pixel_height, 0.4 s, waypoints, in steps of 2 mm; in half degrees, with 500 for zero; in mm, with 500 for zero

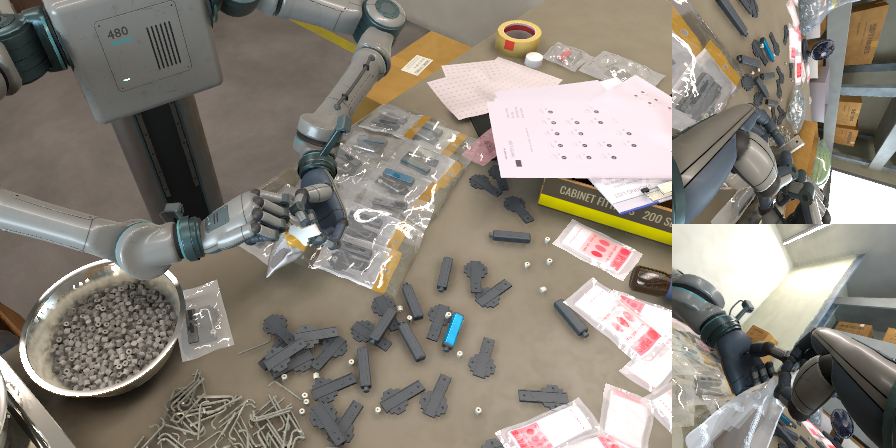R -98 659 594, 81 57 16, 56 -82 12, 0, tips 17 40 104, 20 51 102, 7 32 70, -8 29 64, -17 31 56. L -78 651 568, -44 -31 -84, -55 -65 52, 0, tips 18 -35 105, 19 -60 105, 7 -32 70, -8 -28 64, -17 -30 56. Camera 1562, -4 74 67, 100 5 0

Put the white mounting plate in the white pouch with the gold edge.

R291224452t502510494i502493495m500500500r499500498l500500502 L303234453494506491501t499496497i501506497m500500500r499500500l501500500
